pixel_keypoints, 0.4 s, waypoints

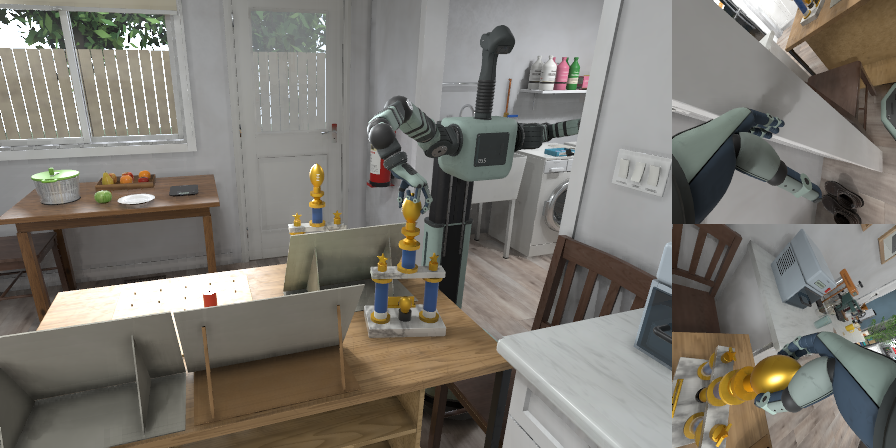R 205 -46 1154, -1 94 34, 81 21 -54, 52, tips 13 6 105, 20 70 105, 5 71 105, -8 34 55. L 997 -141 1737, 1 94 34, 37 -32 87, 81, tips 13 10 103, 18 -89 104, 3 -90 105, -11 -90 102. Base. Camera 1507, 1 -94 -34

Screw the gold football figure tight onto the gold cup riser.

R578406500563471493587476508t500499500i500497500m500493500r500500500 L752402500 B500500500
